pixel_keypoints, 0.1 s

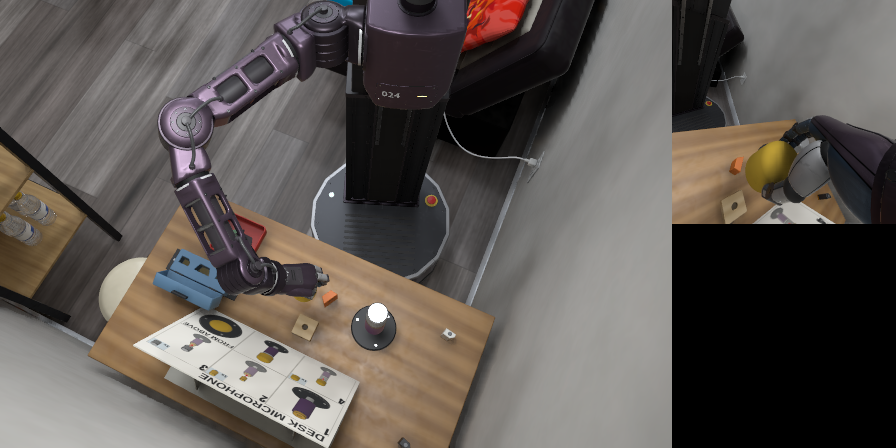R -69 120 1094, 1 36 93, 98 -17 6, 51, tips 12 8 105, 20 72 105, 5 73 105, -8 35 53, -18 34 48. Base. Camera 2092, -2 -36 -93

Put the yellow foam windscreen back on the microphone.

R494575490479604491511595490t501500500i500499500m500500500r500500500l500499501 B500500500
